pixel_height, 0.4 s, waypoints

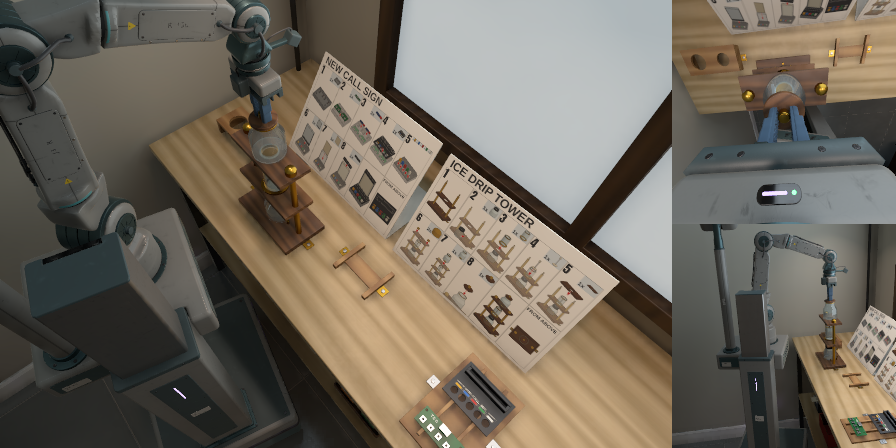R -155 716 726, 1 100 1, 63 0 -78, 17. Base. Camera 1095, -1 84 54, 100 1 0

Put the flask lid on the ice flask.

R262113378500500500510 B500500500
